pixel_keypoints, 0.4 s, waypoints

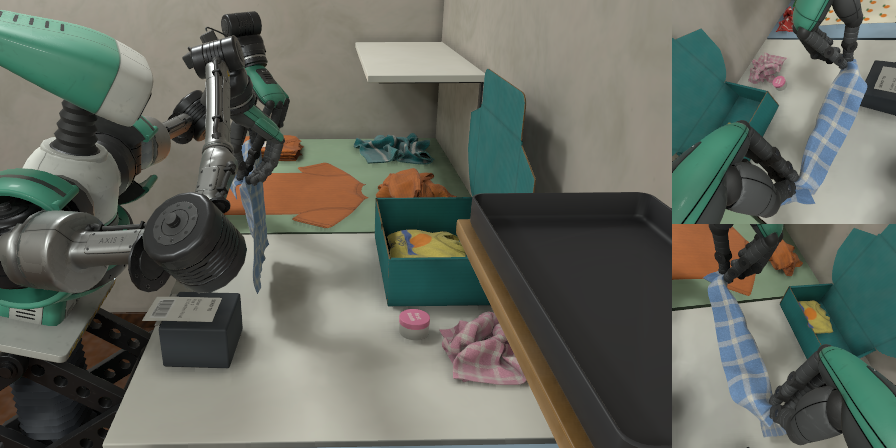R -155 -87 1084, -24 90 37, 74 -8 67, 0, tips 16 39 123, 22 49 125, 3 47 125, -12 47 121, -28 49 110. L -161 -175 1260, -24 89 38, -78 -41 47, 0, tips 13 -41 123, 22 -50 126, 6 -49 126, -13 -47 122, -28 -49 109. Base. Camera 1418, 0 -92 -40

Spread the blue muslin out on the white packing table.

R423323500t504534482i496477488m502489493r500501500l500500500 L431282501415366502424372499t507464480i497524488m499512493r500499500 B500500500
